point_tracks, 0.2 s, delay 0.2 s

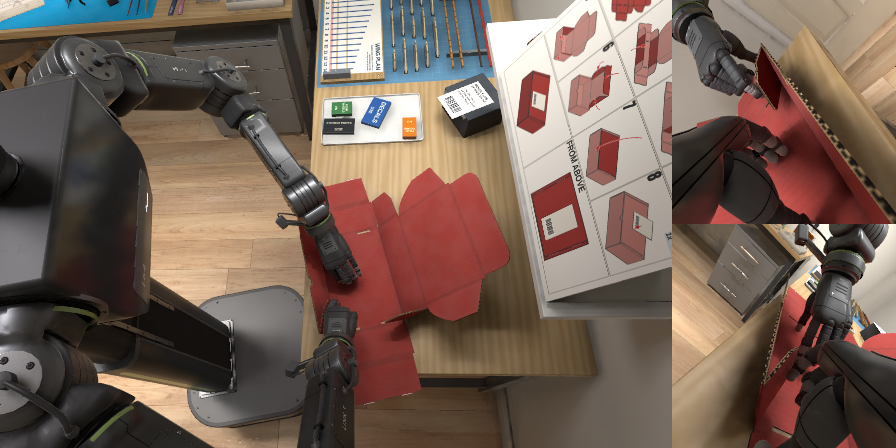R 2 217 888, 11 36 93, 2 -93 36, 42, tips 13 2 99, 13 77 100, 5 36 62, -8 34 55, -18 33 50. L 11 93 964, 35 35 87, -27 -85 45, 66, tips 13 0 105, 18 -78 106, 3 -79 106, -10 -79 102, -24 -80 90. Base. Camera 1723, -10 -43 -90
0: (329.1, 317.6, 0.777)
1: (335.8, 341.4, 0.877)
2: (336.2, 311.4, 0.899)
3: (0.013, 0.002, 0.099)
4: (0.013, 0.077, 0.100)
5: (0.005, 0.036, 0.062)
6: (-0.008, 0.034, 0.055)
7: (-0.018, 0.033, 0.050)
10: (319.8, 247.7, 0.860)
11: (334.9, 247.1, 0.984)
12: (345.3, 280.8, 0.945)
13: (0.013, 0.000, 0.105)
14: (0.018, -0.078, 0.106)
15: (0.003, -0.079, 0.106)
16: (-0.010, -0.079, 0.102)
17: (-0.024, -0.080, 0.090)
base: (0.000, 0.000, 0.000)

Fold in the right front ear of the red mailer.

0: (328.3, 313.9, 0.755)
1: (335.1, 339.9, 0.854)
2: (334.8, 309.4, 0.878)
4: (0.013, 0.076, 0.100)
7: (-0.018, 0.033, 0.049)
10: (320.4, 249.0, 0.871)
11: (336.0, 251.2, 0.991)
12: (344.3, 278.9, 0.958)
13: (0.018, -0.010, 0.105)
14: (0.020, -0.075, 0.106)
16: (-0.010, -0.080, 0.102)
